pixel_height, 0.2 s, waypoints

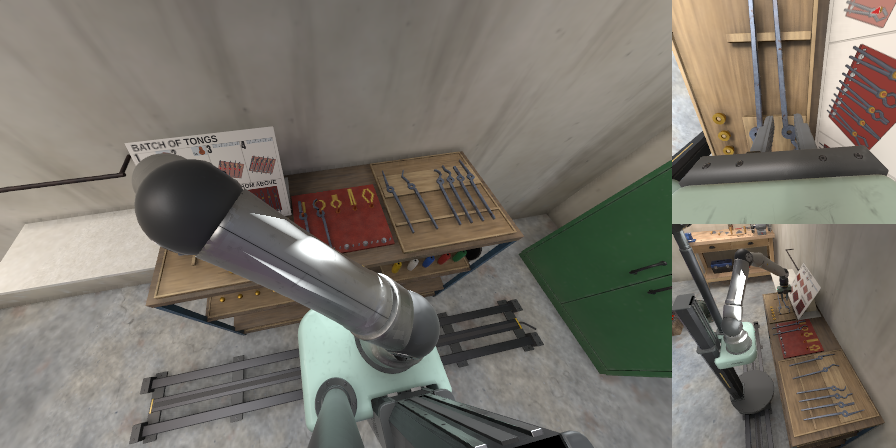R -357 614 363, 1 100 0, -25 0 97, 28. Base. Camera 684, 0 85 53, 100 0 0

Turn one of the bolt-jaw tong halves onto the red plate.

R222230065500500500500
